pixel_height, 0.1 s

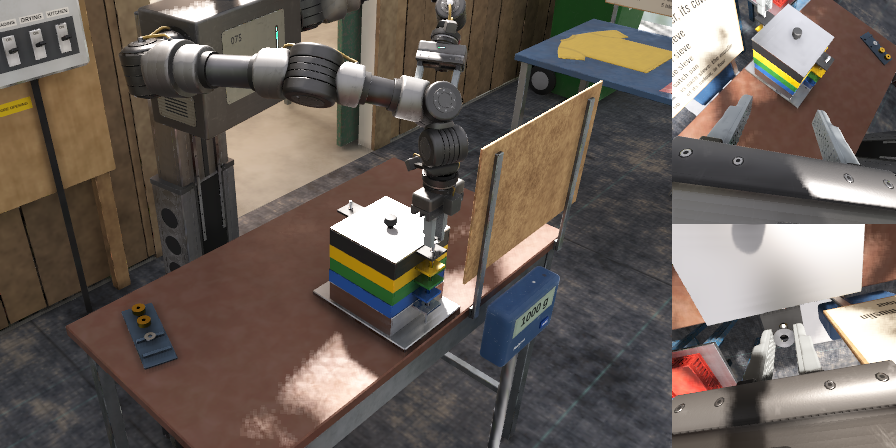R 206 812 1181, 0 100 0, 69 -1 72, 23. L 231 650 1531, -22 71 -67, -95 0 31, 71. Base. Camera 1049, 0 55 83, 100 -1 0

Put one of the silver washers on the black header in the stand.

R432237235500500500477 L432093399 B500500500
